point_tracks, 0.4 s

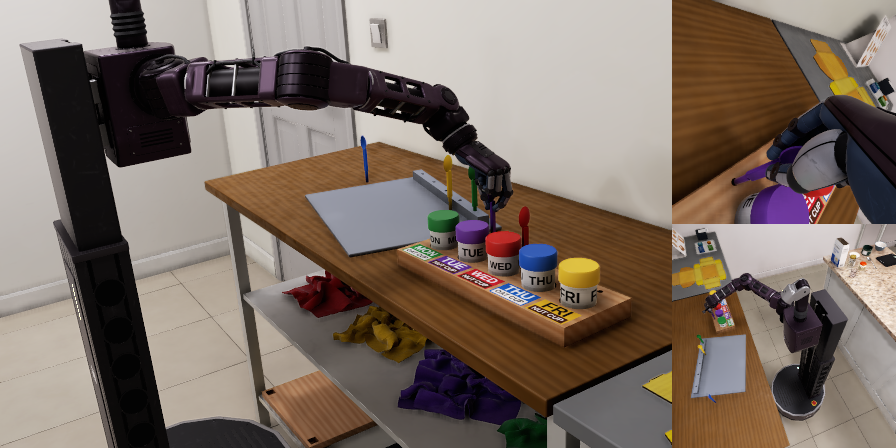R 282 -36 1292, 9 96 28, 81 10 -58, 3, tips 12 32 105, 20 46 105, 6 48 105, -8 34 52, -18 33 48. Base. Camera 549, -9 -94 -34
0: (490.0, 136.8, 1.258)
1: (486.0, 202.4, 1.298)
2: (497.7, 203.4, 1.285)
3: (0.012, 0.032, 0.105)
4: (0.020, 0.046, 0.105)
5: (0.006, 0.048, 0.105)
6: (-0.008, 0.034, 0.052)
7: (-0.018, 0.033, 0.048)
base: (0.000, 0.000, 0.000)

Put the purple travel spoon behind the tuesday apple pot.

0: (490.1, 143.0, 1.263)
1: (486.8, 208.3, 1.302)
2: (497.1, 209.2, 1.290)
3: (0.013, 0.036, 0.104)
4: (0.020, 0.043, 0.105)
5: (0.006, 0.047, 0.105)
